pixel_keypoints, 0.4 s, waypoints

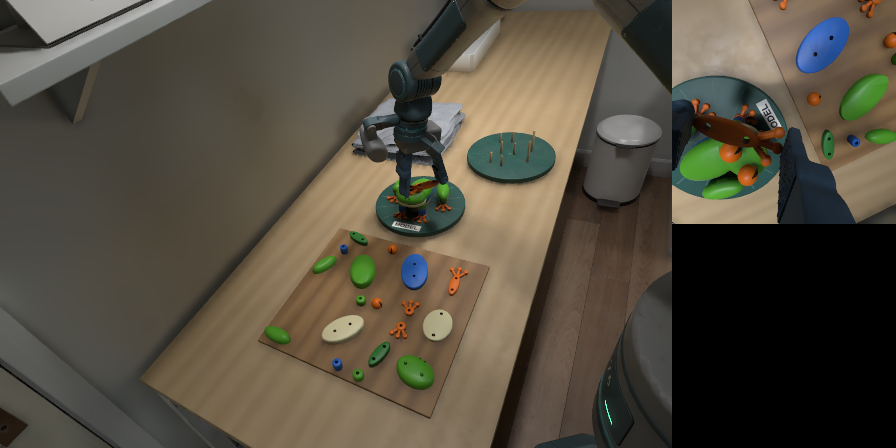R 158 -77 950, 5 78 63, -95 24 -22, 75. Base. Camera 748, -18 -73 -66

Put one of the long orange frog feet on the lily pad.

R602349532609411538588435509
